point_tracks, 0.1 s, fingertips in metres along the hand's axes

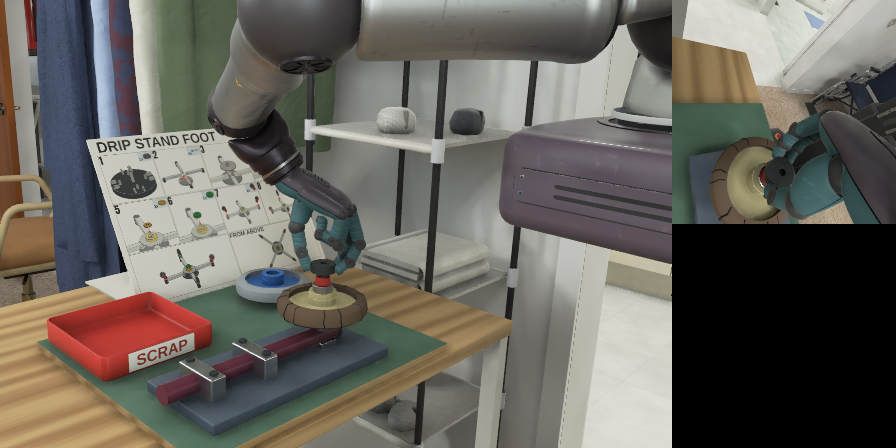R -16 51 942, -3 97 26, 100 2 5, 28, tips 16 23 125, 25 65 126, 7 67 126, -10 43 56, -22 41 51. Camera 447, 3 -96 -26
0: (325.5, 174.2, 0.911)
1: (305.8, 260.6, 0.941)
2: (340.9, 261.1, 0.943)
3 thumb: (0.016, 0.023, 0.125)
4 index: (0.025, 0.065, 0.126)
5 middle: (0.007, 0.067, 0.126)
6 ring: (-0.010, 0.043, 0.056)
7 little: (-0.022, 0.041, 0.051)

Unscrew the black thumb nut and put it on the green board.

0: (324.6, 174.2, 0.909)
1: (312.7, 263.0, 0.931)
2: (332.7, 259.1, 0.949)
3 thumb: (0.014, 0.041, 0.120)
4 index: (0.023, 0.057, 0.123)
5 middle: (0.007, 0.059, 0.123)
7 little: (-0.021, 0.041, 0.051)
